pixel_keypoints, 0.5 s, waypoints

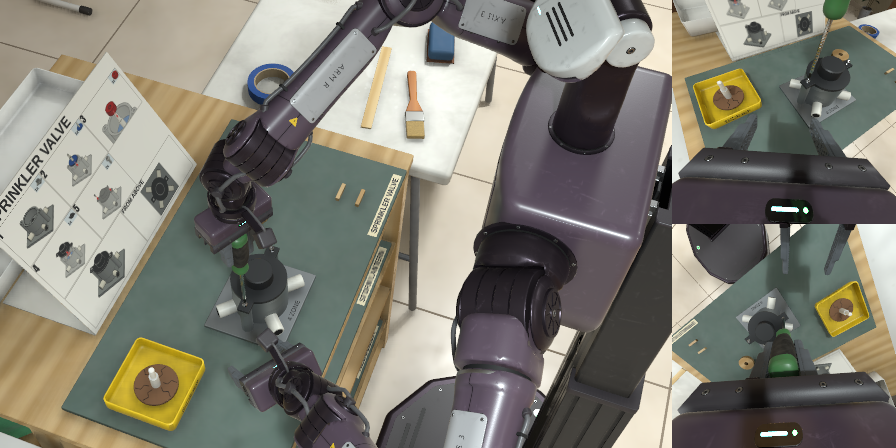R -154 43 1408, -4 56 82, -75 53 -39, 29. L -126 218 1444, -45 -13 88, 82 -46 35, 76. Base. Camera 1434, 1 -58 -81

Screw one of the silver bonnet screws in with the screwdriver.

R398476504406536499397547507 L451733500446678500396724500 B500500500
